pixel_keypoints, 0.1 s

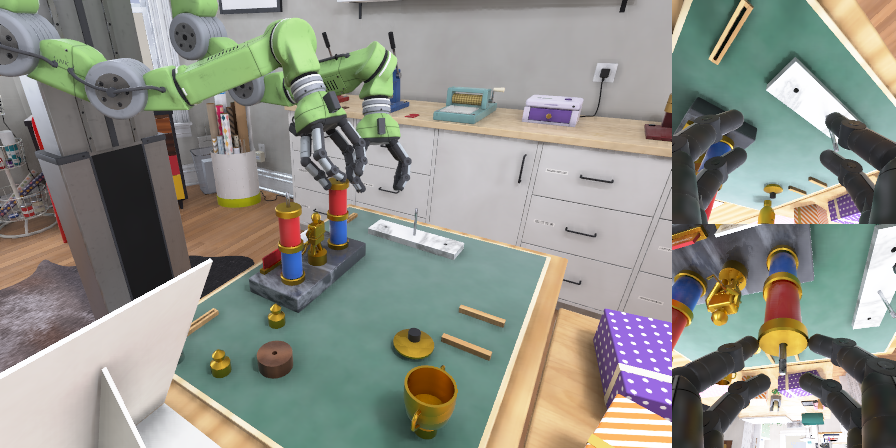R 13 -87 707, 38 93 2, 72 -31 63, 40, tips 18 -28 147, 18 28 147, -18 21 145, -18 -20 145. L 94 -84 855, 5 100 8, 99 -6 9, 67, tips 18 42 147, 18 -41 147, -18 -41 147, -18 41 147. Base. Camera 424, -1 -90 -45

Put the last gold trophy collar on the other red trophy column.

R481333500493433497519419502t500499500i500501500m500503500r500497500 L548370475571450507532459481t500501500i500498500m500498500r500502500 B500500500
